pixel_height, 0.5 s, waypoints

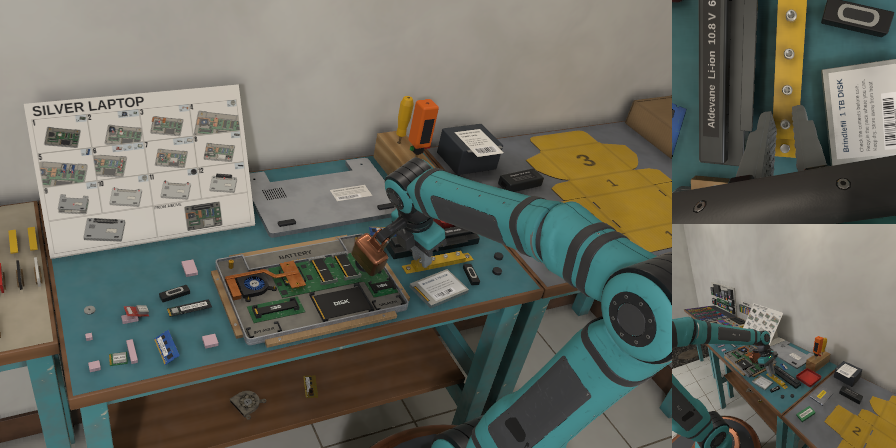R 284 966 1145, 27 94 21, 61 0 -79, 17. Camera 994, 7 62 79, 99 -11 0

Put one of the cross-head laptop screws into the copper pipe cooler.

R422253036500500500483
